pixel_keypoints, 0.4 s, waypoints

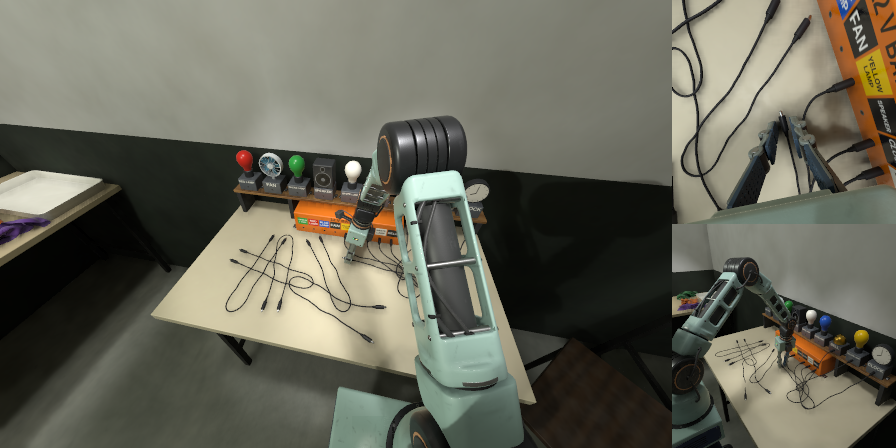R 51 121 844, -17 69 71, 31 -65 70, 23. Base. Camera 1512, 0 -73 -68

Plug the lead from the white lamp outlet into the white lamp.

R520517507512551516513545497 B500500500
